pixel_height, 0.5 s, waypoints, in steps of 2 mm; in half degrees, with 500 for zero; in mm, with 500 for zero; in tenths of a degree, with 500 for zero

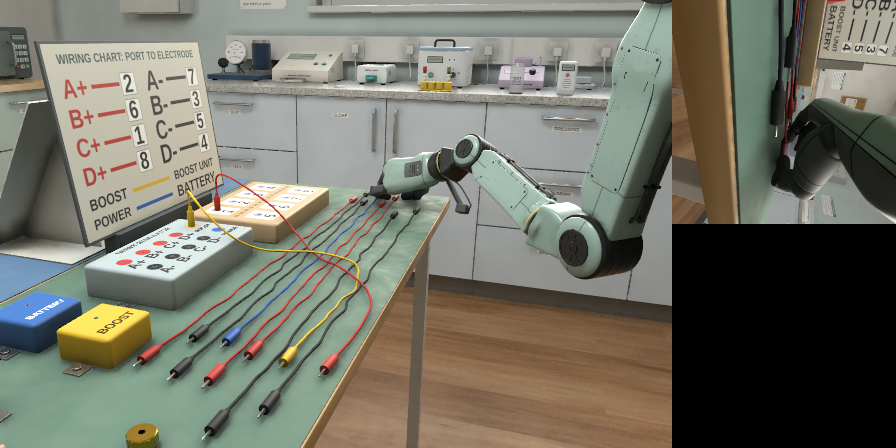R 143 359 1334, -7 55 83, -100 -7 -3, 10, tips 21 36 128, 24 78 131, 7 52 89, -13 48 80. Base. Camera 1084, 0 30 95, 100 -1 0

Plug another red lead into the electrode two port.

R394197361500500500493t501503501i501492500m500500500r500500500 B500500500
